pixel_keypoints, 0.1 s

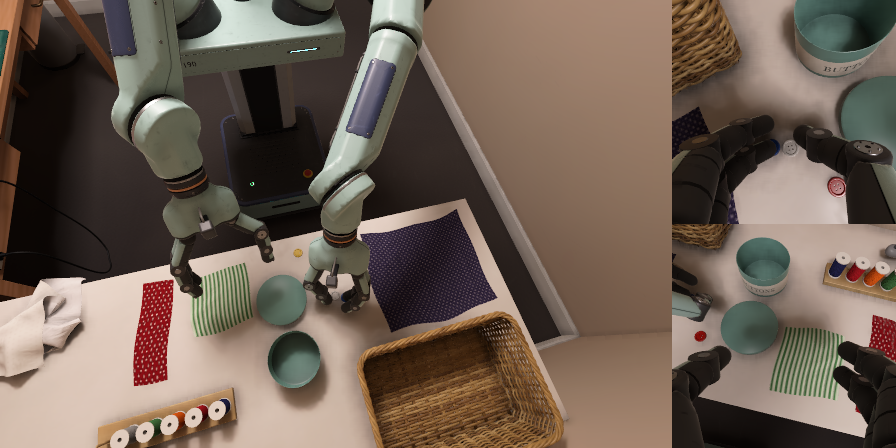R -200 84 579, 14 78 60, -90 36 -25, 117, tips 0 -71 177, 15 69 178, -15 69 178. L 3 159 651, -2 77 64, -99 -9 7, 19, tips 0 22 177, 15 -20 178, -15 -20 177. Camera 691, 7 -39 -92

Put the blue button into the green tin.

R370489500431542501357587499t500500500i500500500m500500500 L503531521491589520511591520t500500501i500500500m500499500
